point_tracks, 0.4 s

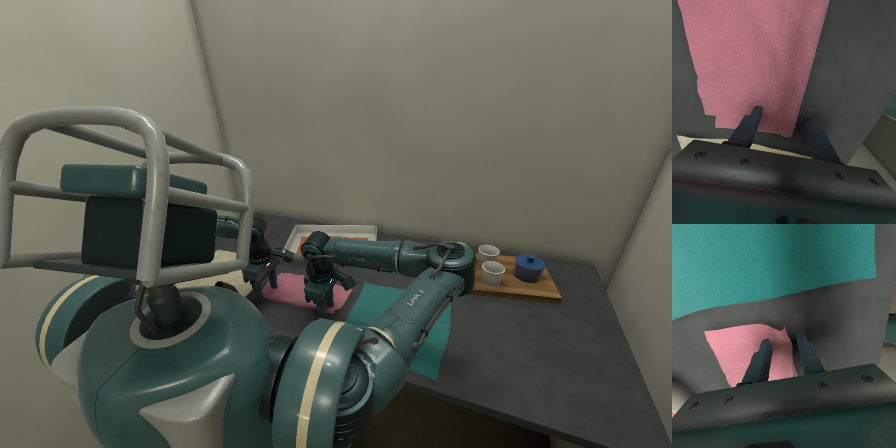R -26 228 867, 9 83 55, -38 54 -75, 35. L -202 199 942, 6 87 49, -40 47 -78, 59. Base. Camera 635, -6 -87 -49
0: (320.3, 274.4, 0.801)
1: (329.5, 300.1, 0.888)
2: (321.4, 315.1, 0.847)
10: (259.0, 257.5, 0.882)
11: (258.3, 299.9, 0.911)
12: (273.7, 282.5, 0.973)
base: (0.000, 0.000, 0.000)

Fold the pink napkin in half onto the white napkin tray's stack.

0: (319.5, 274.9, 0.803)
1: (328.8, 300.3, 0.890)
2: (320.6, 315.4, 0.849)
10: (256.4, 259.2, 0.879)
11: (255.7, 301.7, 0.906)
12: (271.3, 284.3, 0.969)
